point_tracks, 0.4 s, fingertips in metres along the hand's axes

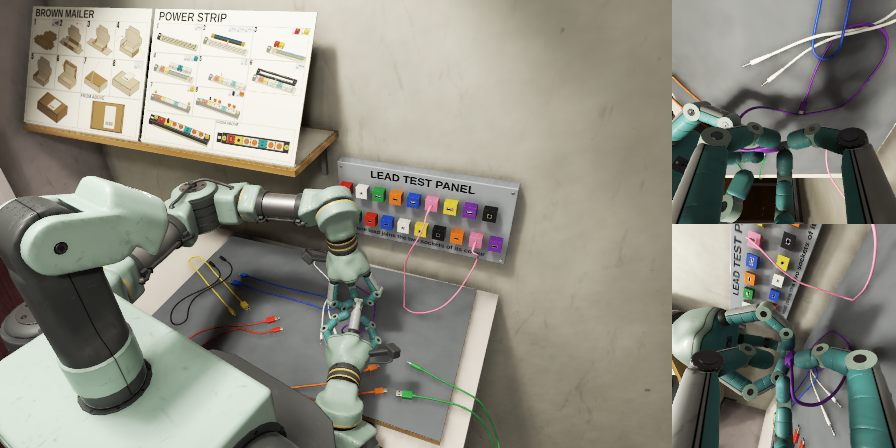R 41 180 945, 16 -60 79, -13 78 62, 25, tips 0 -21 133, 18 10 133, -18 10 132. L 43 171 980, 19 83 52, -12 -51 85, 12, tips 0 12 131, 12 -6 131, -14 -7 132. Base. Camera 799, -6 -83 -56
0: (346.4, 357.8, 0.851)
1: (356.3, 302.5, 0.931)
2: (352.9, 317.0, 0.959)
3 thumb: (0.000, -0.021, 0.133)
4 index: (0.018, 0.010, 0.133)
5 middle: (-0.018, 0.010, 0.132)
10: (345.1, 258.3, 0.917)
11: (353.8, 297.7, 0.993)
12: (356.2, 307.5, 0.966)
13 thumb: (0.000, 0.012, 0.131)
14 index: (0.012, -0.006, 0.131)
15 middle: (-0.014, -0.007, 0.132)
base: (0.000, 0.000, 0.000)

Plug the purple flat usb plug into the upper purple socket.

0: (346.8, 352.1, 0.872)
1: (356.8, 298.6, 0.952)
2: (353.5, 312.8, 0.980)
5 middle: (-0.018, 0.011, 0.133)
10: (345.3, 258.3, 0.917)
11: (354.0, 298.1, 0.992)
12: (356.2, 307.1, 0.967)
13 thumb: (0.000, 0.013, 0.132)
14 index: (0.011, -0.006, 0.131)
15 middle: (-0.012, -0.006, 0.130)
